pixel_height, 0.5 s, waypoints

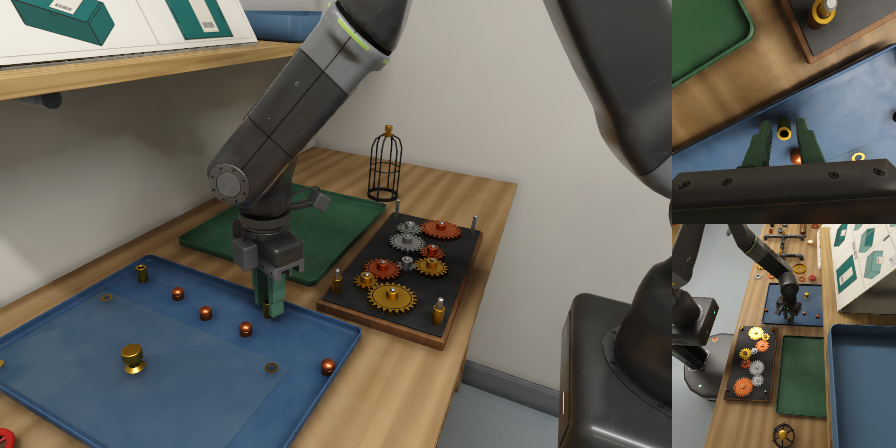R -85 398 523, 0 100 0, 66 0 -75, 27. Camera 428, 2 45 89, 100 -4 0

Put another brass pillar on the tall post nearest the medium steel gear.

R268293042500500500473
